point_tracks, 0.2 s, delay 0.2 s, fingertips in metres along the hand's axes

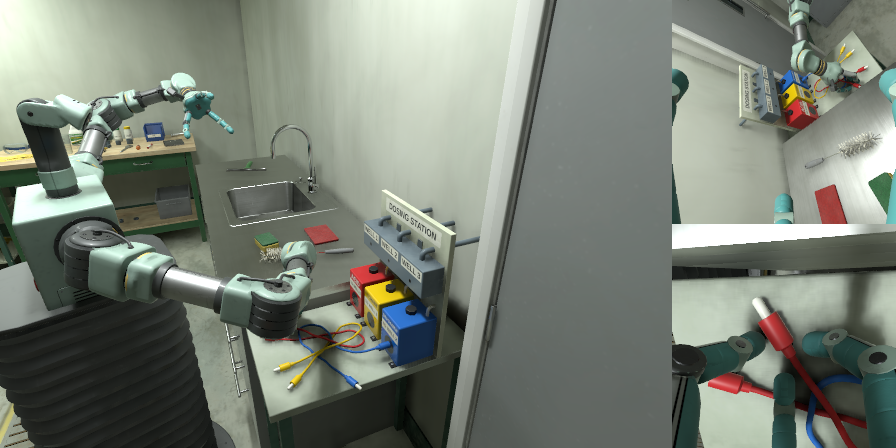R -141 288 1072, -19 86 48, 96 26 -9, 33, tips 0 -25 147, 21 12 147, -21 12 147. L -399 -325 1172, 58 64 -51, -80 58 -18, 142, tips 0 82 147, 71 -41 147, -71 -41 147. Base. Camera 1580, -2 -91 -42
0: (291.9, 290.4, 1.015)
1: (277.5, 319.8, 1.075)
2: (294.9, 325.1, 1.070)
3 thumb: (0.000, -0.025, 0.147)
4 index: (0.021, 0.012, 0.147)
5 middle: (-0.021, 0.012, 0.147)
10: (194.4, 102.2, 1.233)
11: (186.7, 133.8, 1.158)
12: (230.6, 106.7, 1.186)
13 thumb: (0.000, 0.082, 0.147)
14 index: (0.071, -0.041, 0.147)
15 middle: (-0.071, -0.041, 0.147)
base: (0.000, 0.000, 0.000)

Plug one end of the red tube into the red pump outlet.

0: (292.2, 292.8, 1.019)
1: (277.6, 322.2, 1.077)
2: (295.2, 327.2, 1.073)
4 index: (0.021, 0.013, 0.147)
5 middle: (-0.021, 0.013, 0.147)
10: (194.2, 102.2, 1.233)
11: (186.5, 133.8, 1.157)
12: (230.4, 106.6, 1.186)
